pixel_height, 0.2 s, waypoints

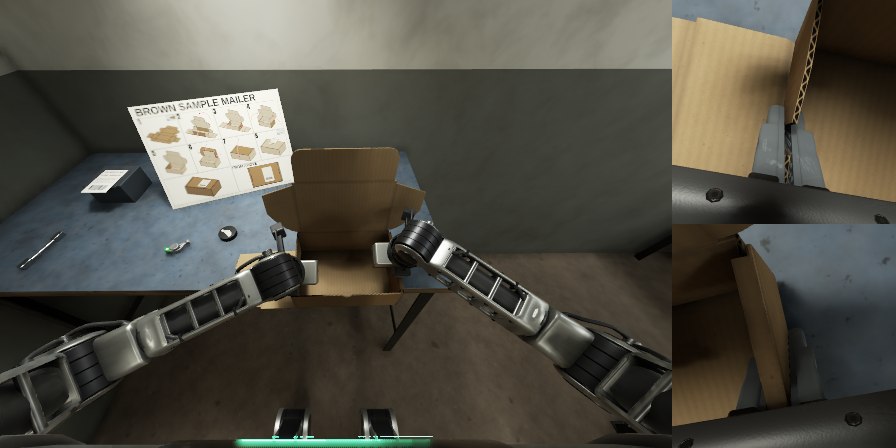R 135 496 306, -1 92 38, 100 0 2, 9. L -94 491 280, -1 85 53, 100 0 2, 2. Base. Head 0 49. Camera 519, 0 75 66, 100 0 0

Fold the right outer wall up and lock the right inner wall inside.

R388261022501501500499 L297271019495500500498 B500500500 E501500
